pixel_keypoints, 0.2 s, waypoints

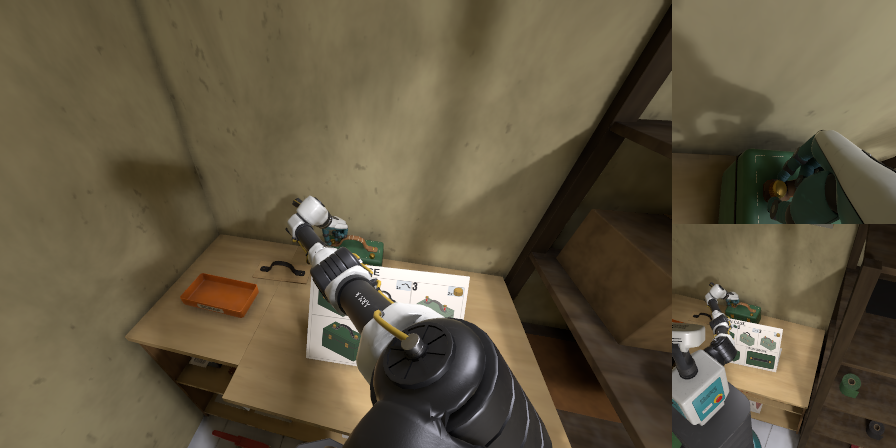R -12 61 956, 0 80 60, 70 -43 57, 10, tips 15 29 125, 15 64 126, 6 43 74, -10 40 66, -21 39 60. Base. Head -54 37. Camera 1568, 0 -80 -60

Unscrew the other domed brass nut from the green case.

R496484499494524503498521496t500504500i500496500m500500500r500500500l500500500 B500500500
